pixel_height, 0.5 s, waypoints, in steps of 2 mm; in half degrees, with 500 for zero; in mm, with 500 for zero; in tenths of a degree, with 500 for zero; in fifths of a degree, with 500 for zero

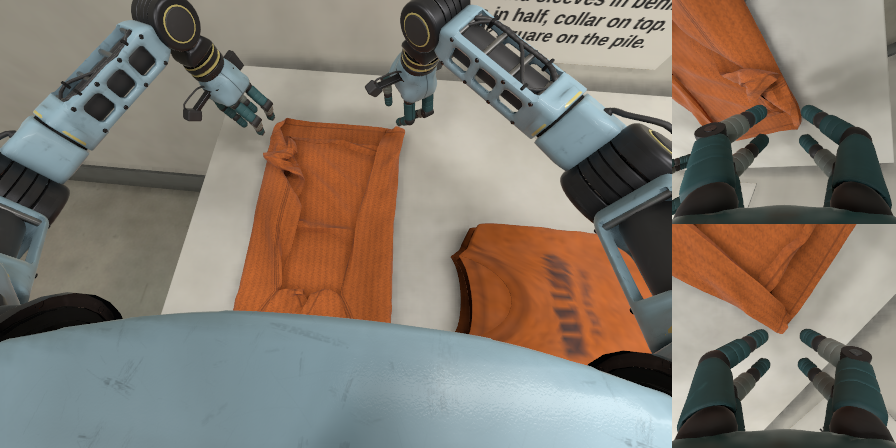R 136 475 470, 3 97 24, -44 -20 88, 32, tips 19 -24 131, 19 24 131, -19 24 131, -19 -24 131. L -163 485 449, 33 94 8, -78 22 58, 34, tips 19 25 131, 19 -25 131, -19 -25 131, -19 26 131. Base. Head 6 66. Camera 1391, 0 91 40, 100 0 0

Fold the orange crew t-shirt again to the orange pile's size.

R413111458494432485501t500500499i500500500m500500500r500500500 L253143431462450478501t500499500i500500500m500500500r500500500 B500500500 E500500
